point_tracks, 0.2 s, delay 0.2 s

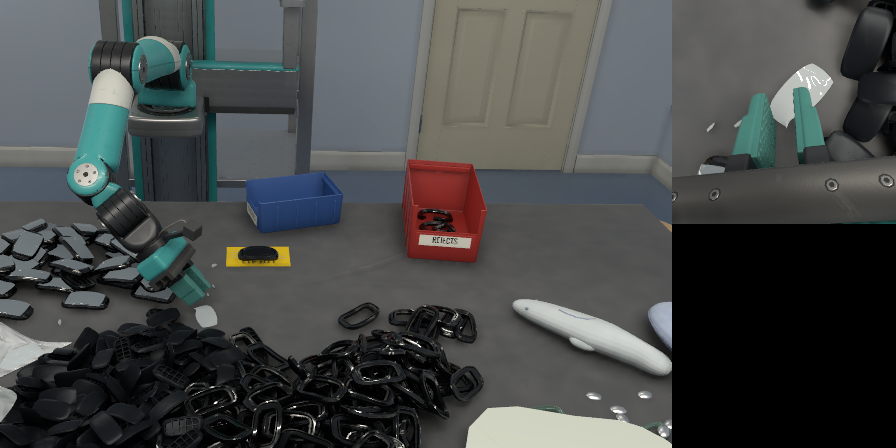R -247 119 1315, 63 74 23, -21 45 -87, 18. Camera 784, 6 -88 -47
0: (148.2, 240.8, 1.288)
1: (199.1, 284.9, 1.332)
2: (191.0, 296.3, 1.299)

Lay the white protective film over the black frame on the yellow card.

0: (150.6, 250.4, 1.303)
1: (200.7, 293.8, 1.347)
2: (192.7, 305.4, 1.314)
